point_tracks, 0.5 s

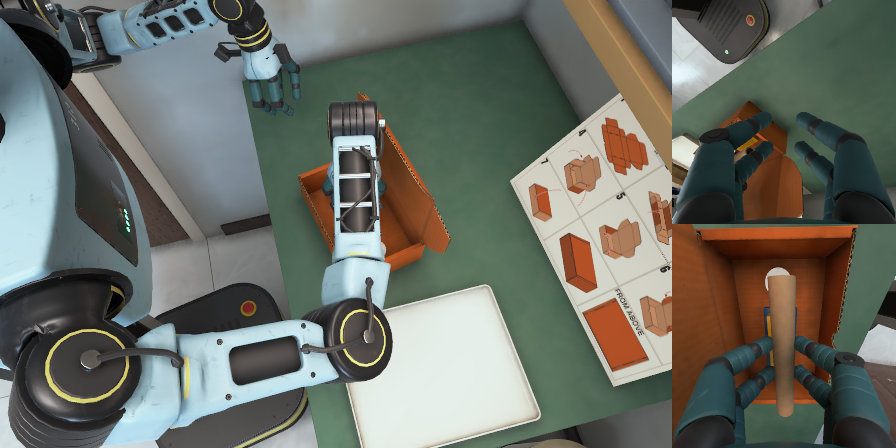R 33 -46 902, 4 43 90, -91 39 -14, 17, tips 19 -17 130, 19 16 131, -19 17 131, -19 -16 130. L -99 -232 940, 26 55 79, 29 -83 48, 24, tips 19 20 131, 19 -20 131, -19 -20 131, -19 20 131. Base. Camera 901, -4 -43 -90
0: (352.8, 161.9, 0.794)
1: (362.7, 193.5, 0.905)
2: (344.1, 201.3, 0.899)
3: (0.019, -0.017, 0.130)
4: (0.019, 0.016, 0.131)
5: (-0.019, 0.017, 0.131)
6: (-0.019, -0.016, 0.130)
10: (258.4, 47.2, 0.845)
11: (286.8, 92.0, 0.951)
12: (278.7, 108.5, 0.929)
13: (0.019, 0.020, 0.131)
14: (0.019, -0.020, 0.131)
15: (-0.019, -0.020, 0.131)
16: (-0.019, 0.020, 0.131)
base: (0.000, 0.000, 0.000)

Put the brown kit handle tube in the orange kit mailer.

0: (355.7, 174.9, 0.836)
1: (361.2, 205.1, 0.946)
2: (350.6, 209.6, 0.943)
3: (0.019, -0.006, 0.126)
4: (0.019, -0.002, 0.123)
5: (-0.019, -0.002, 0.123)
6: (-0.019, 0.003, 0.122)
10: (258.4, 47.3, 0.845)
11: (286.8, 92.0, 0.951)
12: (278.7, 108.6, 0.929)
13: (0.019, 0.021, 0.131)
